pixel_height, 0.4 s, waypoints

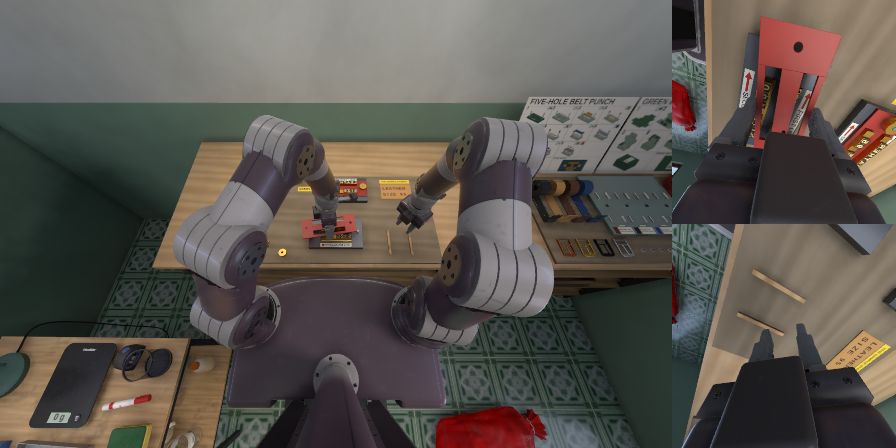R 241 696 362, -2 100 1, -64 -2 77, 35. L -29 719 378, 0 100 0, -15 0 99, 76. Base. Head 0 62. Camera 793, 0 88 47, 100 0 0

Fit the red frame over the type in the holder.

R416224099500489497500 L335227071500518499492 B500500500 E500499
